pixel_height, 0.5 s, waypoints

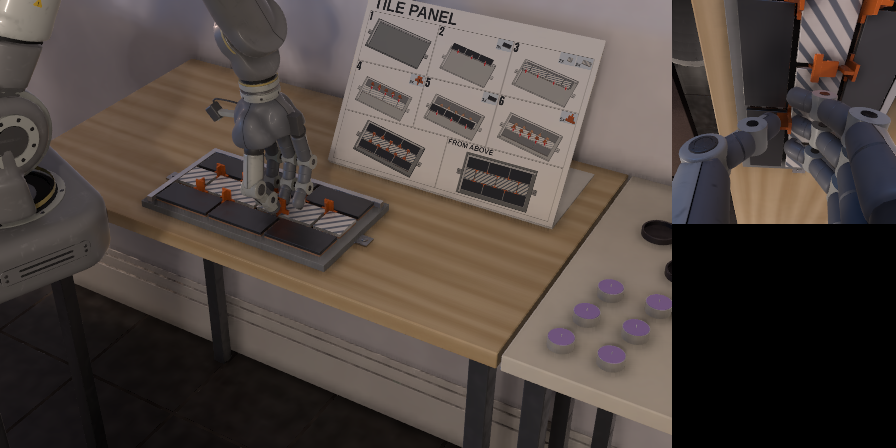R -109 845 1334, 9 100 -5, 51 -1 86, 9, tips 0 -16 174, 30 12 177, 0 16 178, -30 12 176. Base. Camera 906, -1 56 83, 100 2 0

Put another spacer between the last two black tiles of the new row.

R278203049502502498491t500503499i500500500m500493497r500500500 B500500500
